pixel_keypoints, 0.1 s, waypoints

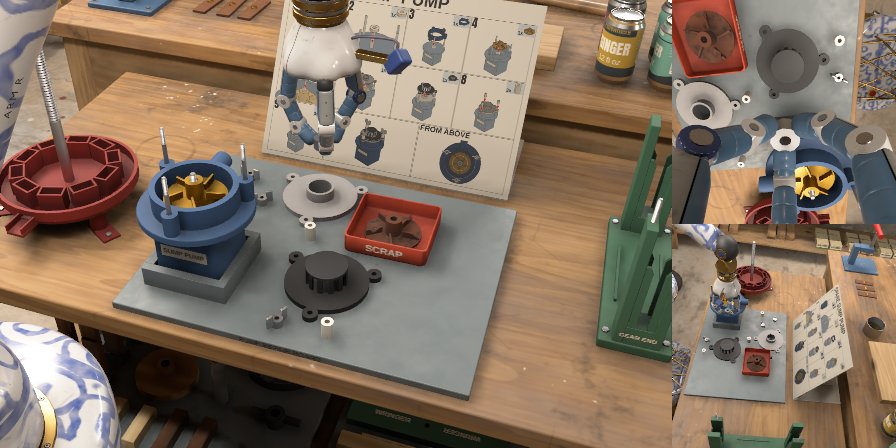R -14 -104 916, 1 78 62, -82 37 -44, 14, tips 0 -14 146, 13 7 146, -14 9 146. Base. Camera 1530, 1 -79 -62

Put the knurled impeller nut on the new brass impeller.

R441222509453356506439366511t500515492i480489487m519488488
